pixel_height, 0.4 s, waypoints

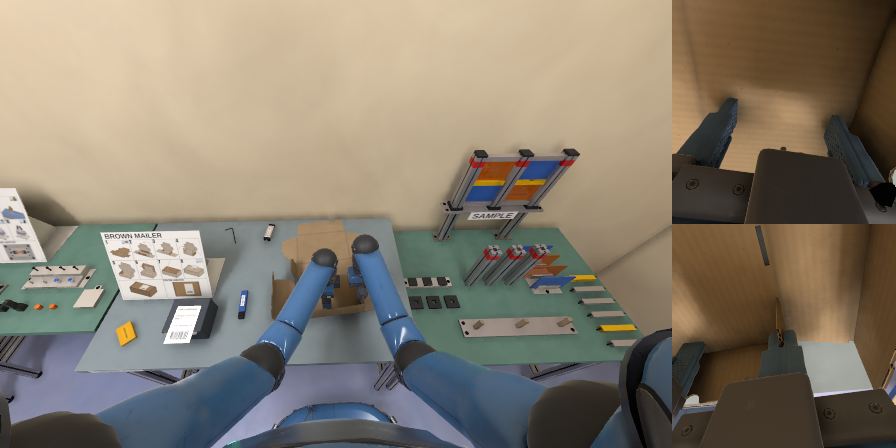R 89 813 386, 2 98 -19, 99 0 12, 3. L -33 855 403, 0 100 -1, 4 -1 -100, 90. Base. Camera 870, 0 75 66, 100 0 0

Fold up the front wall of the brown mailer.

R360293047502499500498 L326297001493500500499 B500500500
